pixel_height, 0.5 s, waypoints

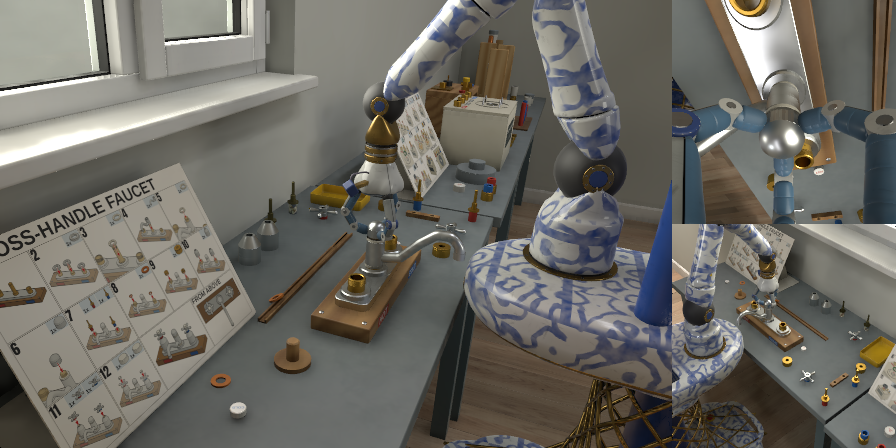R 97 432 997, 2 100 -1, -37 1 93, 30, tips 0 -24 132, 19 11 132, -20 11 132. Base. Camera 556, 2 38 92, 100 -5 0

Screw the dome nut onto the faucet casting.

R375233125500627501485t500506497i493495496m508495495 B500500500
